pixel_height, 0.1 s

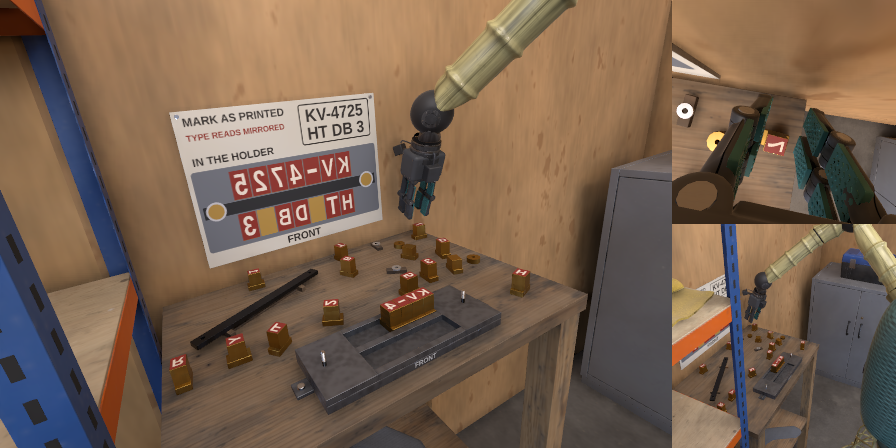R 167 238 783, -12 94 31, 94 1 34, 34. Base. Camera 316, -4 32 95, 99 11 0

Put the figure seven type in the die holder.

R414210067 B500500500
